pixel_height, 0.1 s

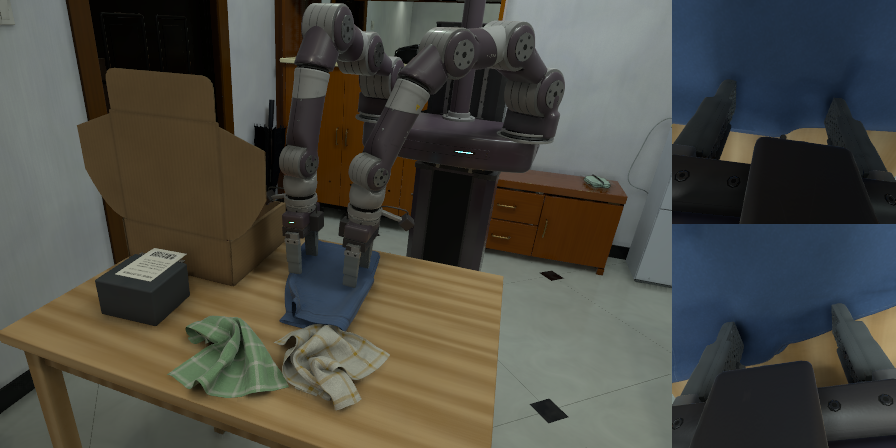R -54 483 892, 5 100 -1, -35 1 -94, 80. L 63 483 845, -5 100 2, 36 0 93, 80. Base. Camera 510, 2 41 91, 100 -4 0

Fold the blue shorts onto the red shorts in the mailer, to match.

R303259024500500500500 L356272023 B500500500
